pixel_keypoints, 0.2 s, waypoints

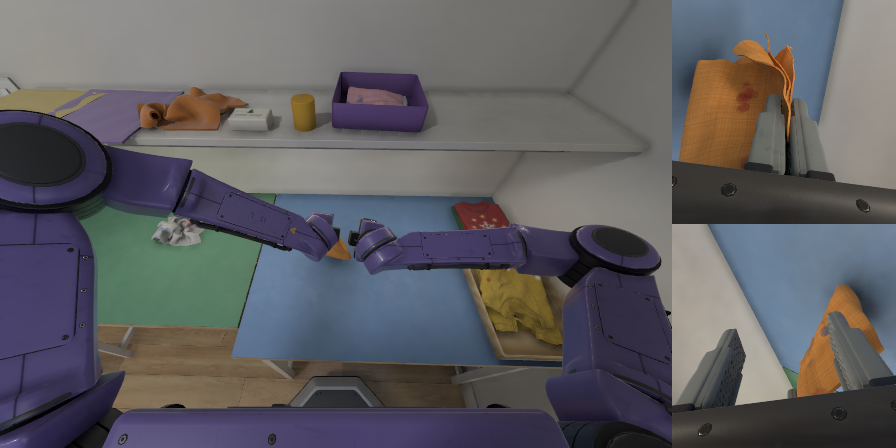R 71 31 626, -6 -10 99, -19 98 8, 70. L -30 13 647, 6 -7 100, 14 -99 -8, 8. Base. Head 0 50. Camera 660, 0 -64 -77

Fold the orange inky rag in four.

R536532494528497497518542490 L487506481489493486486511484 B500500500
